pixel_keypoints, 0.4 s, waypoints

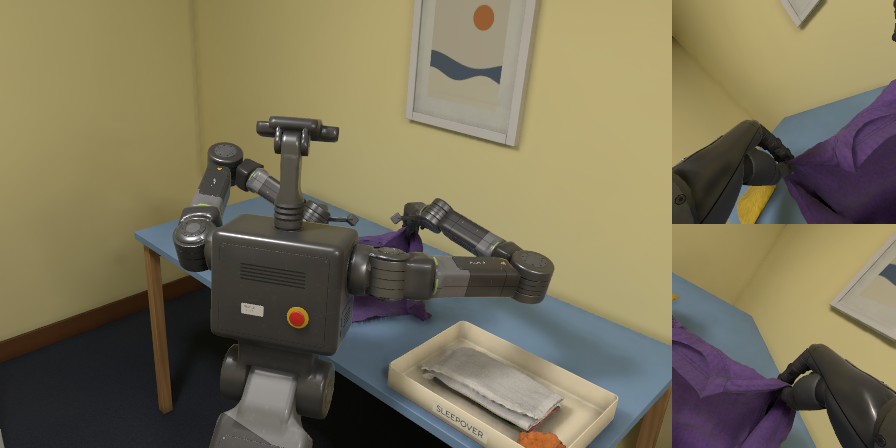R 208 20 1856, -11 62 77, -15 -78 61, 0, tips 14 43 124, 22 51 126, 8 52 128, -12 47 122, -28 49 109. L -44 25 1826, -2 63 78, -3 78 -63, 0, tips 17 -42 125, 23 -52 126, 8 -50 126, -13 -47 122, -28 -49 109. Base. Camera 1721, 3 -92 -40

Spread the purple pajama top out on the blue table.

R578471507570515507568507507t505531484i497481491m497487494r500501500l500500500 L483473507482519505483507508t502466483i496518492m496512494r500500500l500500500 B500500500
